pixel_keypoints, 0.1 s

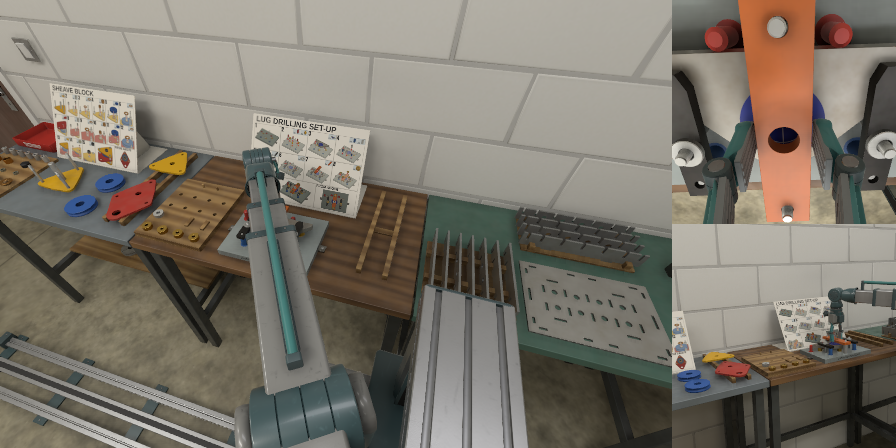R -201 -3 980, 0 69 72, 96 20 -20, 43. Base. Camera 786, 0 -70 -72

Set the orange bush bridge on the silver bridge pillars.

R429454500424493501446501499
